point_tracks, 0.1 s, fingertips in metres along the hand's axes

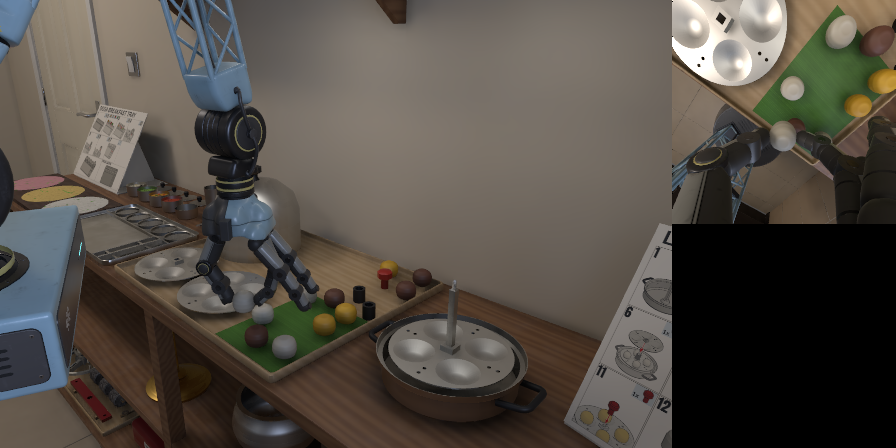R -157 118 898, 2 94 34, 99 3 -14, 33, tips 0 -30 176, 30 113 167, 0 26 178, -30 111 168. Camera 1328, -1 -94 -34
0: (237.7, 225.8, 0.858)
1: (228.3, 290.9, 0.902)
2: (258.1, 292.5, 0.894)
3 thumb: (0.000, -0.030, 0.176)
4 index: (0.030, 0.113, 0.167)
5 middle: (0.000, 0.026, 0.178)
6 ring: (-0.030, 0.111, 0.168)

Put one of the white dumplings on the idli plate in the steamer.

0: (255.2, 220.1, 0.817)
1: (248.9, 288.9, 0.860)
2: (270.9, 290.5, 0.853)
3 thumb: (0.000, -0.025, 0.175)
4 index: (0.030, 0.109, 0.170)
5 middle: (0.000, 0.019, 0.176)
6 ring: (-0.030, 0.104, 0.172)
